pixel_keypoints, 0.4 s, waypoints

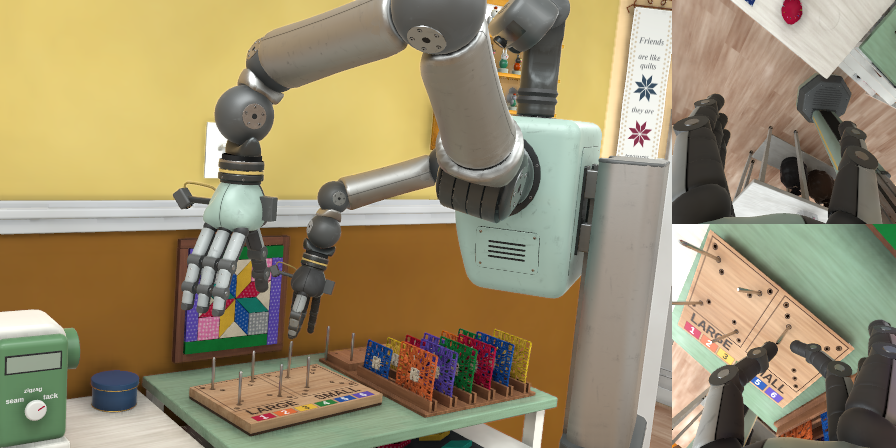R -94 239 1835, -28 96 -3, 12 7 99, 14, tips 0 -17 145, 23 94 136, 0 15 147, -23 94 136. L -136 89 1094, -7 99 14, 41 -10 91, 126, tips 0 76 145, 23 -74 147, 0 -74 147, -23 -74 147. Base. Camera 635, 8 -99 -14

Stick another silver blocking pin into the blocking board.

R474579505457655500460655503t500500500i500508494m500500500r500508493 L403465500425584500368612500 B500500500
